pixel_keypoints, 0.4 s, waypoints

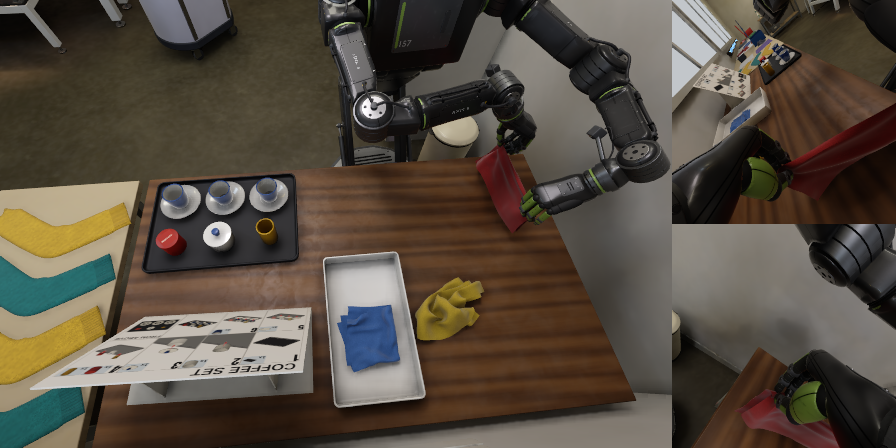R 474 -230 864, -1 45 90, 100 -5 3, 0, tips 16 42 123, 22 56 125, 4 52 124, -13 50 122, -28 51 109. L 487 -38 767, -1 44 90, 99 -11 6, 0, tips 15 -42 123, 22 -54 125, 4 -52 124, -12 -49 122, -27 -51 110. Base. Camera 802, 1 -44 -90

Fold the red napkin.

R691324489t501515494i498490496m500497499r500500500l500500500 L726432487t502485494i498509497m500502498r500500500l500500500
